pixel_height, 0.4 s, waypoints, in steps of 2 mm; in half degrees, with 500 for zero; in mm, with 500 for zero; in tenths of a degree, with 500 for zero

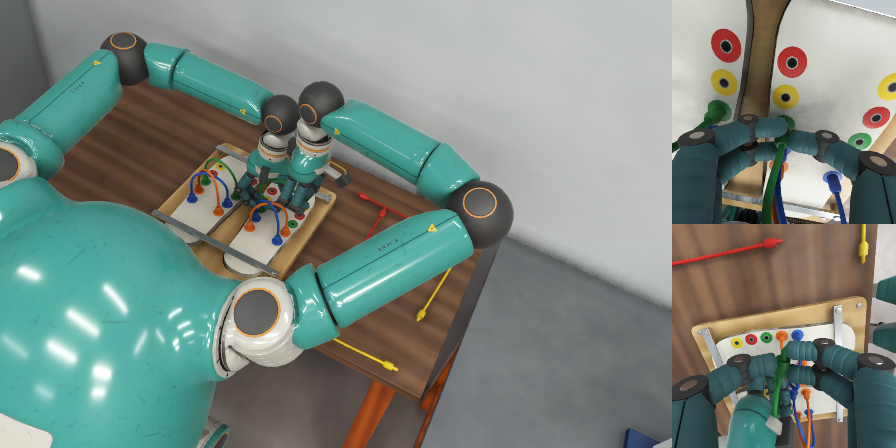R 64 823 733, -2 100 1, -55 0 -84, 5, tips 0 -14 130, 12 9 130, -12 9 130. L -12 934 808, -9 99 -8, 96 6 -29, 1, tips 0 12 128, 12 -6 129, -12 -7 130. Base. Camera 1752, 12 76 64, 99 -15 0

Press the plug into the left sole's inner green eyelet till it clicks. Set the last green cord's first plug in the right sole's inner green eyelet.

R301202464500499499495t500506497i500494496m500494497 L260208406500500500499t500495498i500503499m500505498 B501499500
